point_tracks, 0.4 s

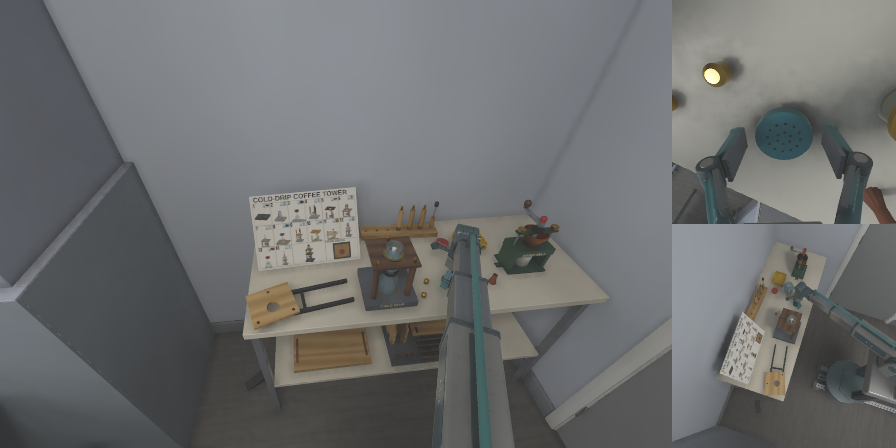R 435 214 1149, 0 77 64, 69 -46 56, 78. Camera 921, 0 -77 -64
0: (456.5, 257.0, 1.072)
1: (442.1, 286.1, 1.122)
2: (454.3, 271.7, 1.176)

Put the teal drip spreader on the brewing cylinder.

0: (456.5, 257.0, 1.072)
1: (444.1, 283.7, 1.130)
2: (452.4, 273.9, 1.168)
